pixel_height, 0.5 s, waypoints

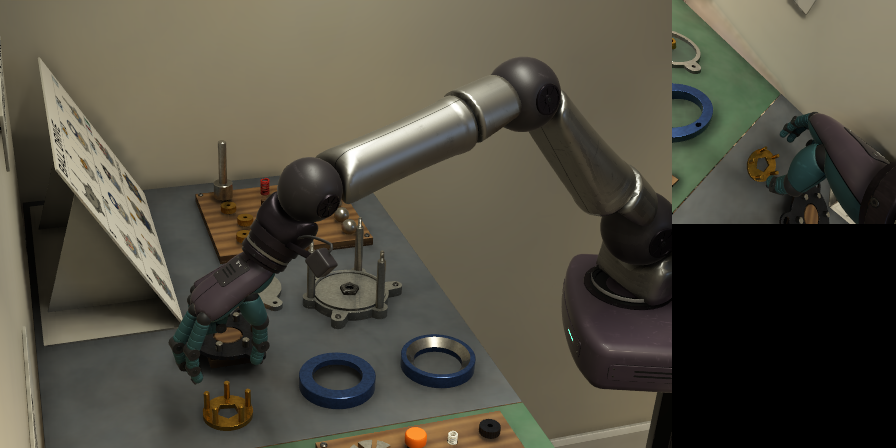R -114 774 1066, 0 100 0, -91 0 -41, 63, tips 15 8 124, 24 86 125, 6 86 125, -10 40 66, -21 39 60. Base. Camera 844, 1 48 88, 100 -3 0

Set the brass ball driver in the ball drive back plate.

R226382038500499500499t500500500i500500500m500499500r500500500l500500500 B500500500
